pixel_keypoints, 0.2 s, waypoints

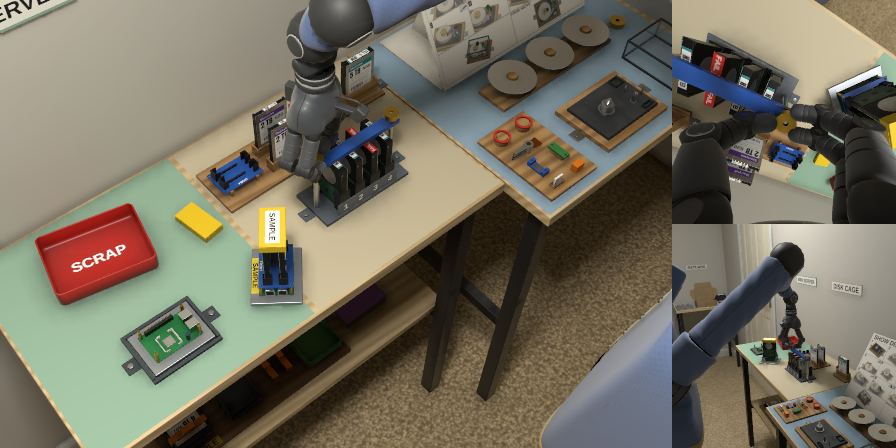R -32 -103 1399, -1 61 79, -46 70 -54, 13, tips 0 -20 158, 15 16 159, -15 16 159. Camera 1170, 0 -61 -79

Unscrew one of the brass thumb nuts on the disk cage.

R478327500476399497481412502t500508496i500494497m500494497
